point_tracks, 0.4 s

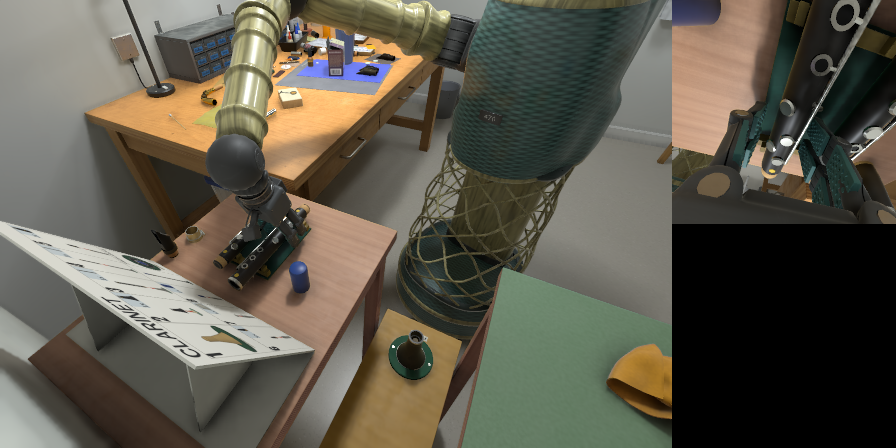R -111 12 692, 19 47 86, -87 -32 37, 51. Base. Camera 1369, -4 -72 -69
0: (262.6, 199.6, 0.588)
1: (297.5, 234.1, 0.679)
2: (271.1, 223.5, 0.705)
base: (0.000, 0.000, 0.000)

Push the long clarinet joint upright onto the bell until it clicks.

0: (262.6, 199.3, 0.587)
1: (287.9, 230.0, 0.687)
2: (280.3, 227.0, 0.695)
